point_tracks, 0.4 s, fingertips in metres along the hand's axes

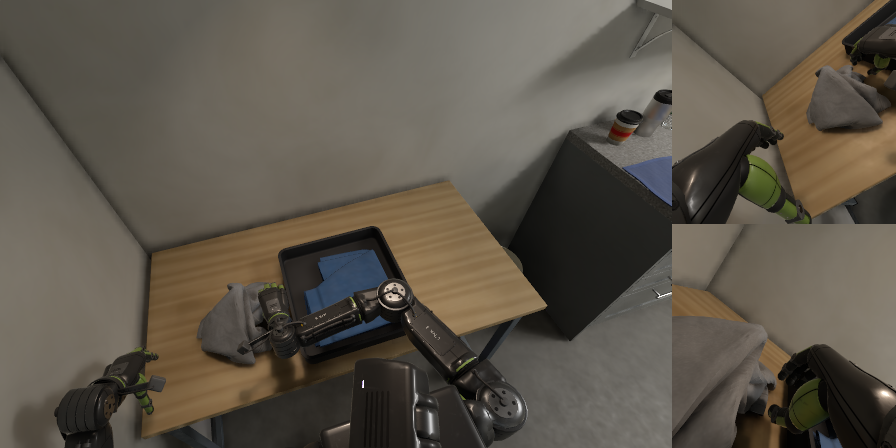R -203 241 1076, -14 23 96, -34 -92 17, 36, tips 15 22 125, 21 72 126, 4 73 125, -12 73 122, -27 75 109. L -420 357 804, 4 66 75, 29 71 -64, 96, tips 15 12 123, 21 -106 124, 4 -106 125, -13 -107 122, -28 -104 102. Base. Camera 1029, -4 -66 -75
0: (266.2, 301.7, 0.960)
1: (270.7, 311.5, 1.071)
2: (265.0, 293.8, 1.081)
3 thumb: (0.015, 0.022, 0.125)
4 index: (0.021, 0.072, 0.126)
5 middle: (0.004, 0.073, 0.125)
6 ring: (-0.012, 0.073, 0.122)
7 little: (-0.027, 0.075, 0.109)
10: (123.6, 361.2, 0.714)
11: (148.1, 407.6, 0.767)
12: (150.7, 356.5, 0.841)
13 thumb: (0.015, 0.012, 0.123)
14 index: (0.021, -0.106, 0.124)
15 middle: (0.004, -0.106, 0.125)
16 ring: (-0.013, -0.107, 0.122)
17 little: (-0.028, -0.104, 0.102)
base: (0.000, 0.000, 0.000)

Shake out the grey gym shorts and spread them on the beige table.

0: (265.9, 302.6, 0.963)
1: (270.1, 311.9, 1.074)
2: (264.5, 294.1, 1.083)
10: (123.7, 361.1, 0.714)
11: (148.2, 407.6, 0.766)
12: (150.7, 356.4, 0.841)
